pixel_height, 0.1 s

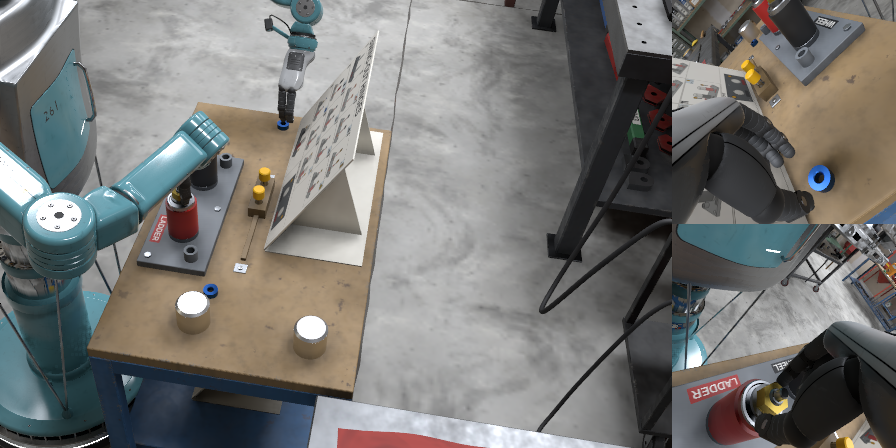R -208 994 1063, 0 100 1, -42 0 91, 21, tips 15 21 124, 15 71 125, 6 43 74. L -23 1071 1426, 0 100 0, 14 0 99, 38, tips 15 -20 125, 22 -73 126, 5 -73 125. Base. Camera 1123, 6 71 71, 100 -8 0

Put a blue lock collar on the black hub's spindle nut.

R180188129500500500502t500499500i500503500m500500501 L288109051500500500501t500500500i500500500m500500500 B500500500
